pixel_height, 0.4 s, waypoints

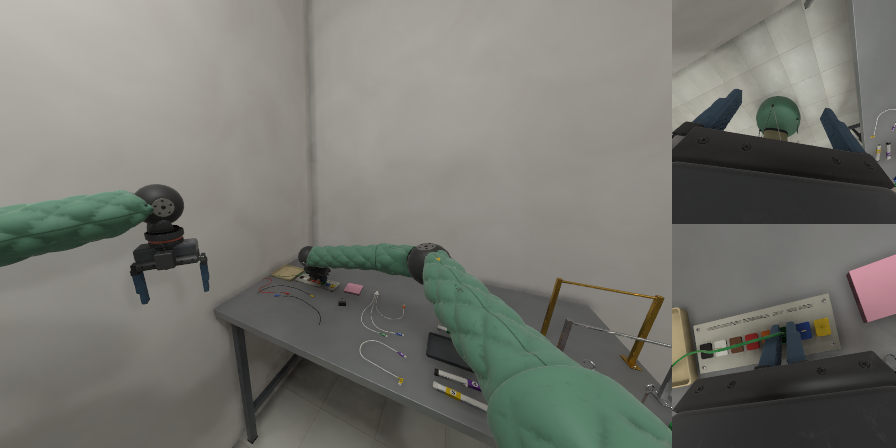R -59 557 984, 27 82 51, 88 0 -47, 9. L -377 299 470, 0 100 0, 90 0 43, 110. Camera 591, 0 27 96, 100 0 0

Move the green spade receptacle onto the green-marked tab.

R322278036499498500491 L176290293500500500500
